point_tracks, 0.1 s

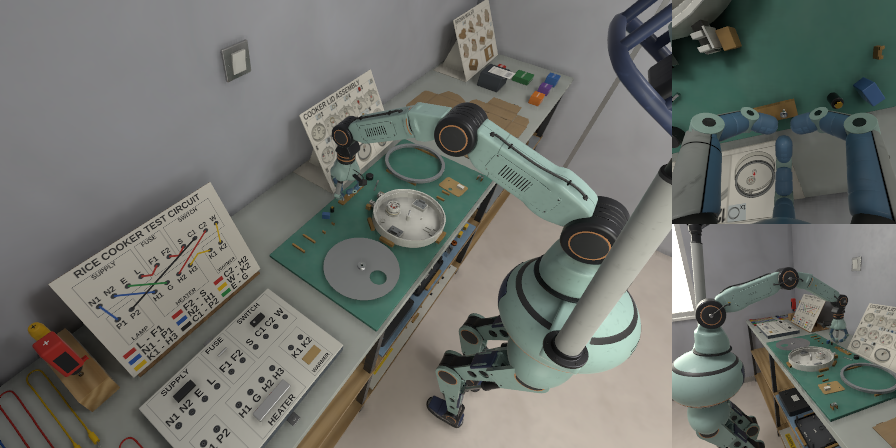R 26 -104 1331, -4 67 74, -99 7 -11, 16, tips 0 -16 133, 14 8 133, -14 8 133. Base. Camera 967, 4 -67 -74
0: (344.4, 165.4, 1.242)
1: (347.7, 192.4, 1.333)
2: (337.4, 193.0, 1.329)
3: (0.000, -0.016, 0.133)
4: (0.014, 0.008, 0.133)
5: (-0.014, 0.008, 0.133)
base: (0.000, 0.000, 0.000)

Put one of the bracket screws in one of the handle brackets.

0: (344.3, 168.6, 1.252)
1: (347.5, 195.1, 1.343)
2: (337.2, 195.8, 1.339)
3: (0.000, -0.016, 0.132)
4: (0.015, 0.008, 0.133)
